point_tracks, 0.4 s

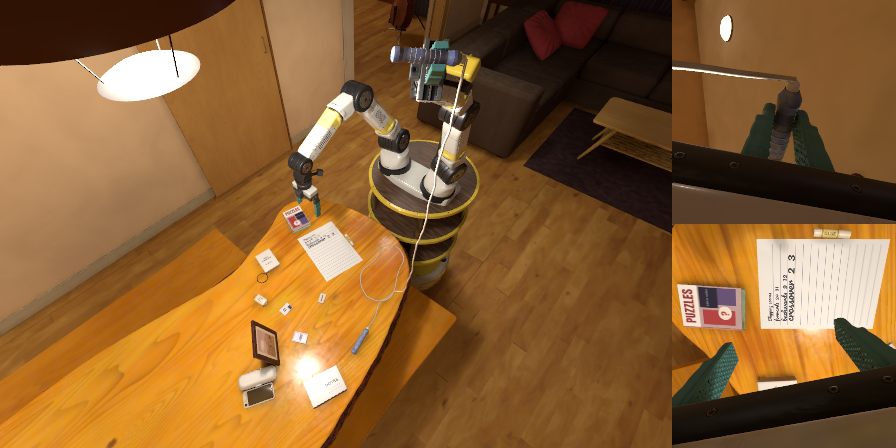R -123 -76 1432, 6 60 80, 71 53 -46, 110. L 174 -279 532, -19 26 -95, 7 -96 -27, 22. Camera 2104, -6 -61 -79
0: (304.3, 187.9, 1.336)
1: (298.4, 199.1, 1.461)
2: (317.7, 213.7, 1.402)
10: (431.1, 71.3, 0.646)
11: (440.3, 43.1, 0.526)
12: (436.4, 70.8, 0.537)

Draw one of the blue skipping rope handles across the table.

10: (429.1, 73.7, 0.646)
11: (436.3, 53.6, 0.530)
12: (434.4, 66.6, 0.536)
